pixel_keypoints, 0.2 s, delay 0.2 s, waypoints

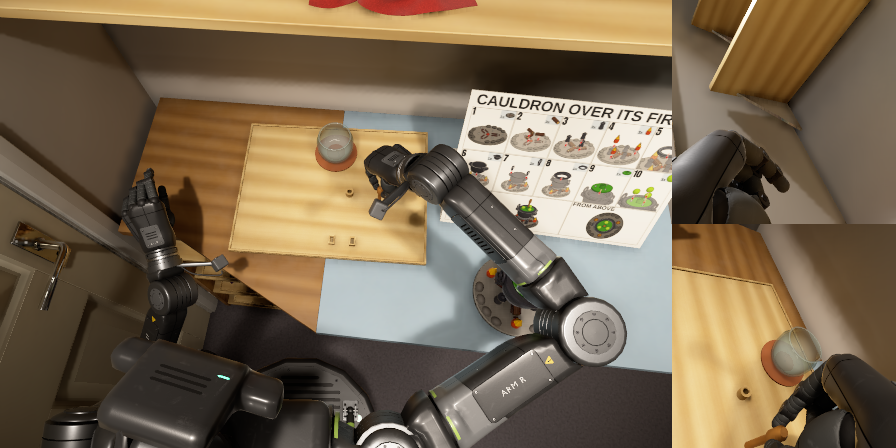R 89 -71 892, 4 37 93, -60 -73 32, 2, tips 15 33 124, 17 56 125, 7 45 63, -10 42 57, -22 42 51. L -356 -82 883, -23 -78 58, 13 57 81, 22, tips 15 -21 124, 15 -72 125, 7 -43 74, -10 -40 66, -22 -39 60. Base. Camera 927, -4 -37 -93

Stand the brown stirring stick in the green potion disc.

R575415465570465470564456468t501510497i501491496m500500500r499501499l500500500 L321508500326449503315426498t500499500i500500500m500500500r500500499l501500499 B500500500
